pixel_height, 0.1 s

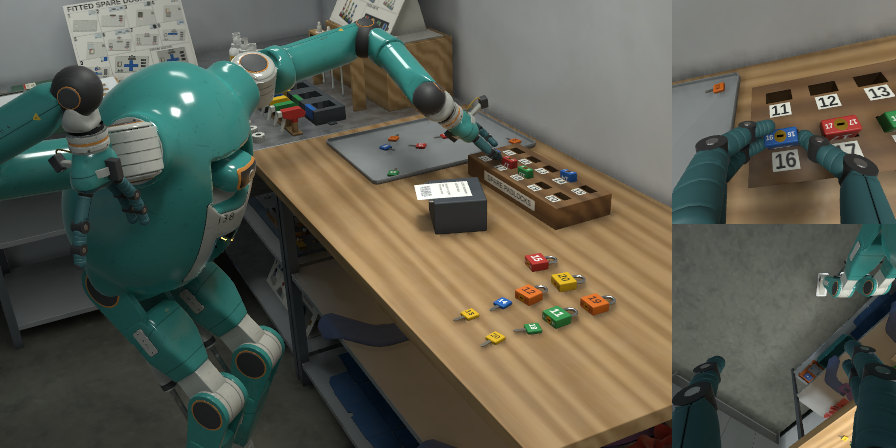R -396 565 1143, 0 100 0, 39 0 92, 126, tips 0 -75 146, 12 74 147, -12 74 147. L 312 749 1833, 65 69 31, 24 19 -95, 28, tips 0 23 145, 12 -17 145, -12 -26 147. Base. Camera 818, -3 45 89, 100 8 0

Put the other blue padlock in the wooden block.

R109235254 L491149068500500500504t500503500i500497500m500498500 B500500500
